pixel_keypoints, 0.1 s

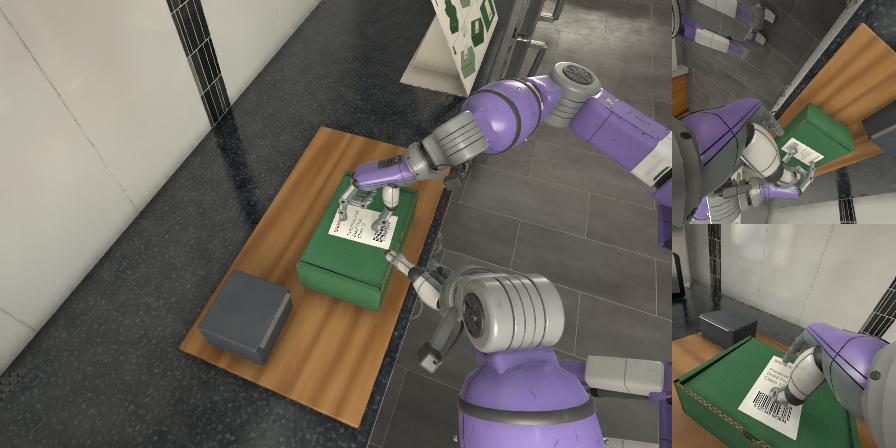R 45 -8 769, -27 77 58, -95 -30 -4, 28, tips 15 17 124, 15 77 125, 6 44 74, -10 40 66. L 99 64 602, -56 -40 72, -55 -47 -69, 39, tips 15 -10 124, 15 -84 125, 6 -44 74, -10 -40 66. Base. Camera 732, -4 -59 -81

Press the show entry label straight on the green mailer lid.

R553414499546504499517491499t499494500i500500500r500500500 L634635501560553503576576498t500500500i500500500m500500500r500500500 B500500500
